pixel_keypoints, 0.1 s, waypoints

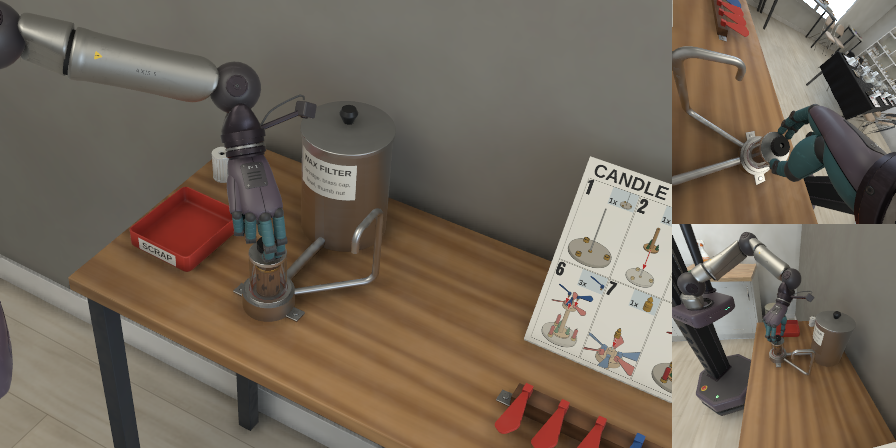R -105 25 1519, -2 76 65, 30 63 -72, 41, tips 15 18 124, 24 74 125, 7 74 125, -10 40 66, -21 39 59. Base. Camera 1133, 3 -76 -64

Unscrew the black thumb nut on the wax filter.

R430433501436506502426547499t501499500i500500500m500500500r500499500l500500500 B500500500
